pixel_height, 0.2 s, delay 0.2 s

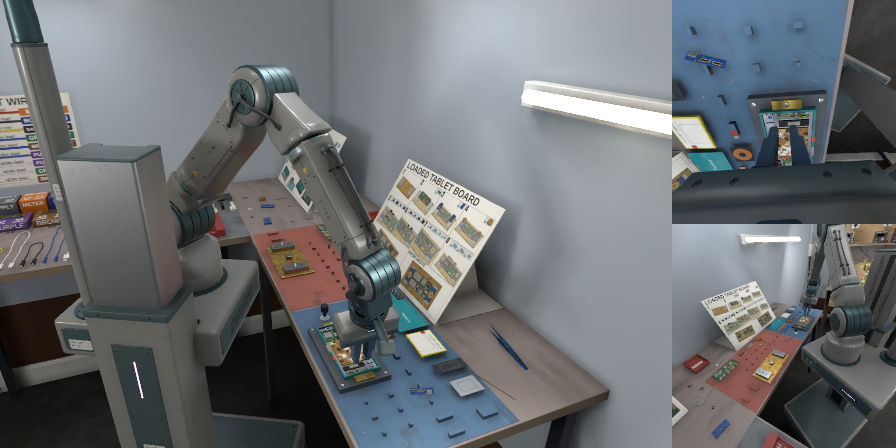R 46 588 695, -6 96 28, -93 5 -36, 14. Base. Camera 636, 0 41 91, 100 0 0

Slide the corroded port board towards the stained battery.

R361355045500500500500 B500500500
